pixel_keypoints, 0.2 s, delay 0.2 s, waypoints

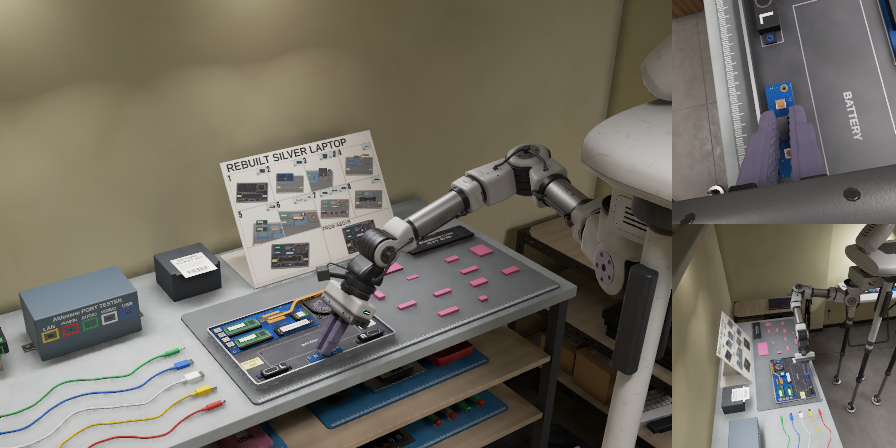R -23 242 1601, -48 87 8, -54 -37 75, 10. Base. Camera 962, 0 -90 -44

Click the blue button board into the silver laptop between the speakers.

R516609501490691504484684499 B500499500
